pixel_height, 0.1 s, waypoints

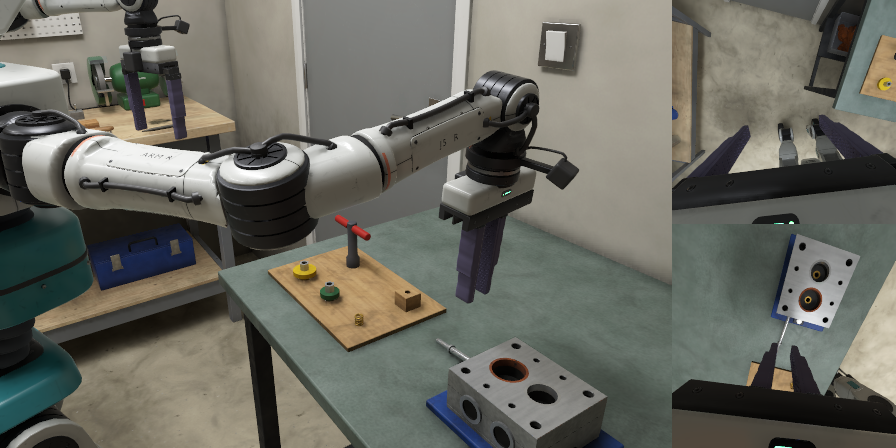R 175 396 651, -5 100 7, -78 0 -62, 24. L -380 280 1135, 0 100 0, 78 0 -62, 128. Camera 535, -1 41 91, 100 3 0

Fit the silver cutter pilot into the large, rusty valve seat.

R475297124500511500500 L159127254
